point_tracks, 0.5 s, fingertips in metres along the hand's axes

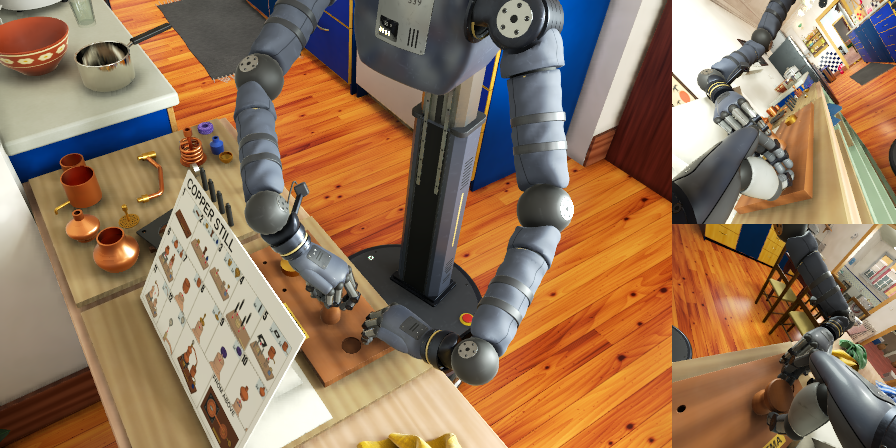R -10 135 1100, 1 71 70, 94 24 -26, 44, tips 15 16 124, 23 74 125, 7 75 125, -10 40 66, -21 39 60. L 87 204 1103, -38 39 84, 65 76 -7, 0, tips 16 -41 123, 21 -56 125, 4 -56 126, -12 -57 122, -27 -59 109. Base. Camera 1758, 0 -72 -70
0: (328.5, 251.9, 1.016)
1: (313.5, 291.1, 1.108)
2: (345.7, 300.5, 1.091)
3 thumb: (0.015, 0.016, 0.124)
4 index: (0.023, 0.074, 0.125)
5 middle: (0.007, 0.075, 0.125)
6 ring: (-0.010, 0.040, 0.066)
7 little: (-0.021, 0.039, 0.060)
10: (412.7, 315.6, 1.002)
11: (385.0, 336.6, 1.103)
12: (377.9, 328.2, 1.104)
13 thumb: (0.016, -0.041, 0.123)
14 index: (0.021, -0.056, 0.125)
15 middle: (0.004, -0.056, 0.126)
16 ring: (-0.012, -0.057, 0.122)
17 little: (-0.027, -0.059, 0.109)
base: (0.000, 0.000, 0.000)

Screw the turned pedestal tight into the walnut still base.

0: (328.2, 253.5, 1.015)
1: (320.6, 289.6, 1.112)
2: (337.9, 304.5, 1.087)
3 thumb: (0.015, 0.019, 0.124)
4 index: (0.024, 0.070, 0.125)
5 middle: (0.007, 0.068, 0.125)
6 ring: (-0.010, 0.040, 0.065)
7 little: (-0.022, 0.039, 0.059)
10: (411.4, 319.0, 1.013)
11: (389.2, 344.8, 1.112)
12: (372.8, 325.5, 1.115)
13 thumb: (0.013, -0.014, 0.127)
16 ring: (-0.013, -0.057, 0.122)
